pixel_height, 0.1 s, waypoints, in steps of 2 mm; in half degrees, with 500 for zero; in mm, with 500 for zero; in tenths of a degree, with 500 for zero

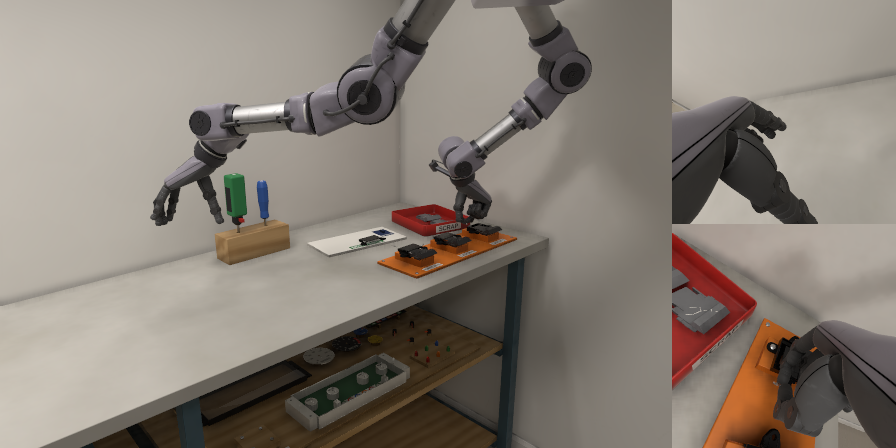R 344 446 1429, -17 98 -6, 85 17 49, 0, tips 15 39 108, 21 52 110, 5 45 65, -12 42 57, -28 39 53. L -309 302 1079, 0 100 0, 98 0 -19, 96, tips 15 12 123, 26 -105 124, 5 -106 125, -16 -106 122, -40 -102 103. Base. Camera 1298, -1 29 96, 100 3 0

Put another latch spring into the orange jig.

R475225423501500502500t501503498i500497498m500500500r500499501l500499501 L191217498500500500500 B500500500
